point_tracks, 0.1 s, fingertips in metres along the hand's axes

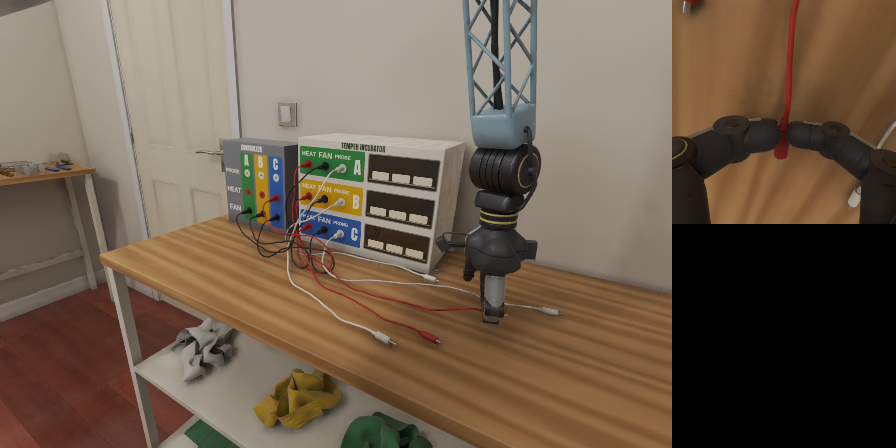R 290 171 633, 4 95 30, 31 -30 90, 4, tips 0 -15 157, 30 126 156, 0 12 159, -30 127 155. Camera 1222, 3 -94 -33
0: (492.9, 254.2, 0.597)
1: (486.9, 315.4, 0.622)
2: (485.6, 308.7, 0.644)
3 thumb: (0.000, -0.015, 0.157)
4 index: (0.030, 0.126, 0.156)
5 middle: (0.000, 0.012, 0.159)
6 ring: (-0.030, 0.127, 0.155)

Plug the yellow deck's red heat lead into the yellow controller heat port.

0: (483.4, 235.5, 0.596)
1: (477.6, 297.1, 0.623)
2: (476.8, 291.9, 0.641)
3 thumb: (0.000, 0.005, 0.144)
5 middle: (0.000, -0.020, 0.135)
